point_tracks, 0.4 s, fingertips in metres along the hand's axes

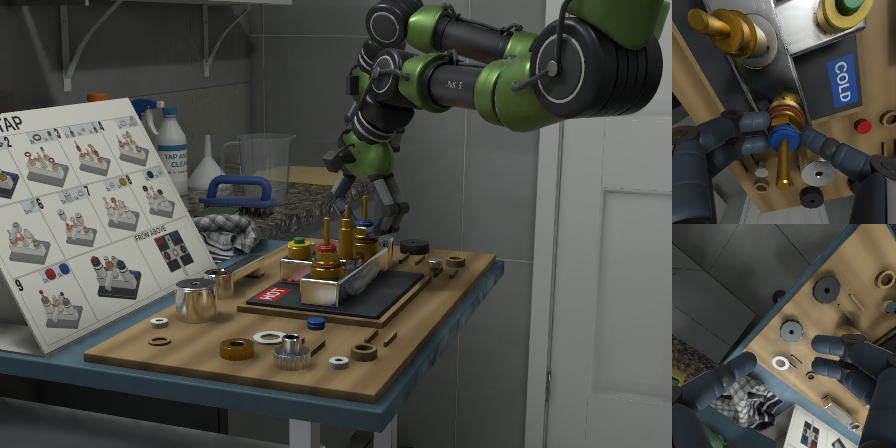R 59 -114 1578, 0 98 21, 47 18 -86, 47, tips 0 -33 130, 12 32 130, -12 32 131. L 42 16 1355, 0 98 20, -70 -14 70, 23, tips 0 21 130, 12 -20 131, -12 -19 131. Base. Camera 379, 0 -98 -21
0: (370.9, 81.9, 1.553)
1: (360.1, 152.1, 1.607)
2: (380.6, 157.0, 1.549)
3 thumb: (0.000, -0.033, 0.130)
4 index: (0.012, 0.032, 0.130)
5 middle: (-0.012, 0.032, 0.131)
10: (364.9, 150.8, 1.331)
11: (353.6, 231.9, 1.370)
12: (375.4, 236.4, 1.340)
13 thumb: (0.000, 0.021, 0.130)
14 index: (0.012, -0.020, 0.131)
15 middle: (-0.012, -0.019, 0.131)
base: (0.000, 0.000, 0.000)

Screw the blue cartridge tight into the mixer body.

0: (370.6, 82.0, 1.553)
1: (359.9, 152.2, 1.607)
2: (380.3, 157.1, 1.549)
4 index: (0.012, 0.032, 0.131)
10: (364.0, 150.8, 1.331)
11: (345.9, 234.3, 1.354)
12: (381.5, 233.9, 1.356)
13 thumb: (0.000, 0.025, 0.130)
14 index: (0.012, -0.024, 0.131)
15 middle: (-0.012, -0.023, 0.131)
